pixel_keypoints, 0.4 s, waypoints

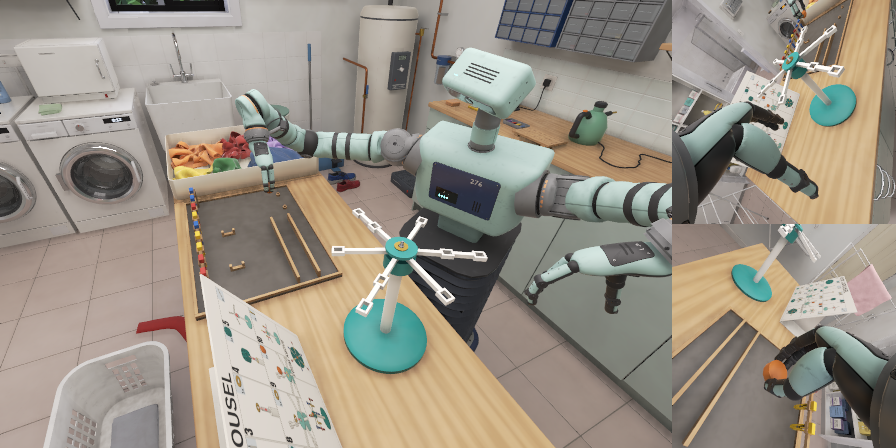R -182 -106 864, -3 79 61, 27 60 -76, 23, tips 13 20 104, 18 56 106, 4 56 106. L 323 105 437, -2 81 59, 97 15 -17, 81, tips 13 10 103, 18 -89 104, 3 -90 105. Base. Camera 647, 2 -80 -60

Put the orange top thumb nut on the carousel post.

R455352339456424347461431357t501514497i499492498m500494498 L780509499773623500693602499t500500500 B500500500
